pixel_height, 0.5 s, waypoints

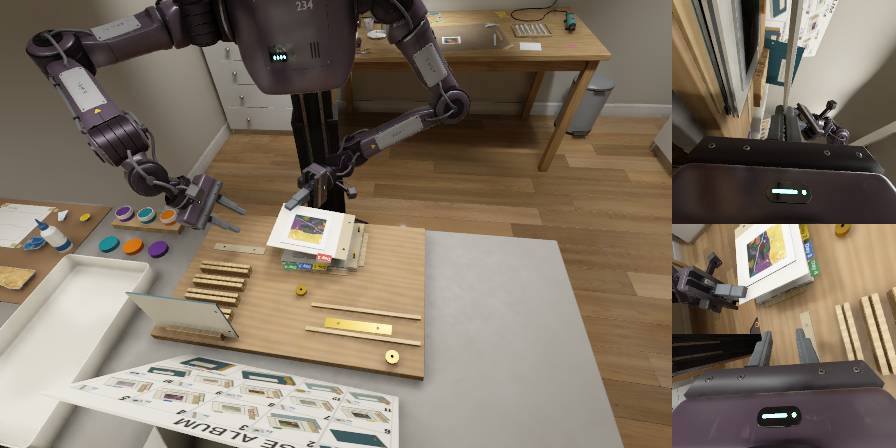R -274 548 535, 57 80 16, -30 39 -87, 33. L -158 570 590, -58 -6 -81, 13 -99 -3, 2. Base. Camera 663, -6 73 68, 100 8 0

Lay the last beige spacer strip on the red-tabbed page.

R233239063461480528500 L290207091500500500498 B500500500
